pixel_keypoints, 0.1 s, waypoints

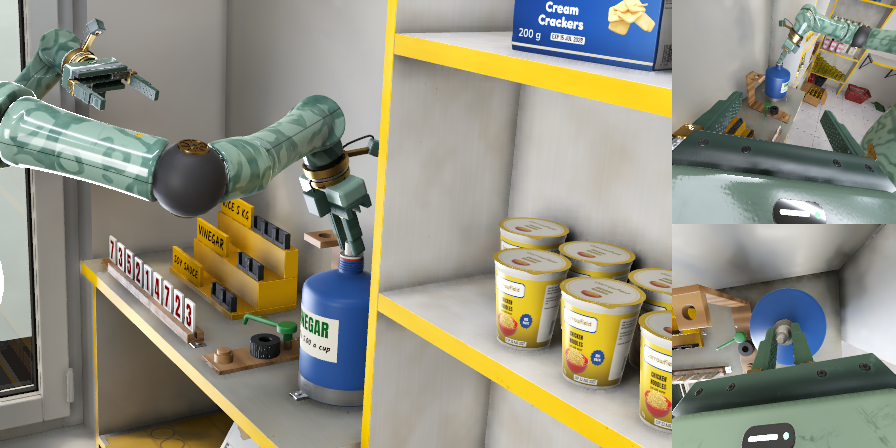R 23 30 1566, 27 83 49, 59 26 -76, 20. L -379 -229 1827, 72 47 -51, -66 23 -72, 110. Base. Camera 1539, 5 -96 -28

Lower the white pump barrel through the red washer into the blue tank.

R493429501500518508528538492 L252272500 B500500500
